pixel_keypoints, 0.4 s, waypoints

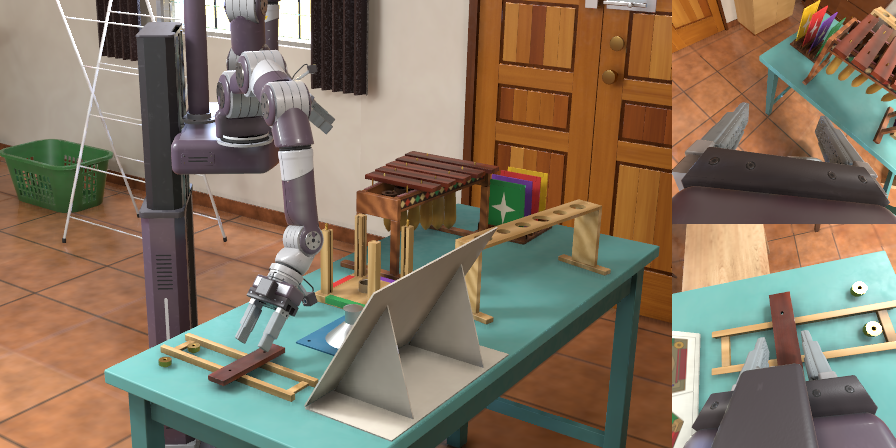R -159 224 2012, -42 87 -27, -80 -21 57, 48. L -22 -277 2877, 75 64 15, -6 29 -96, 94. Base. Camera 926, 0 -95 -32

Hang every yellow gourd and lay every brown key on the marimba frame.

R438619500424708499399693500 L458308500490356500492344500 B500500500
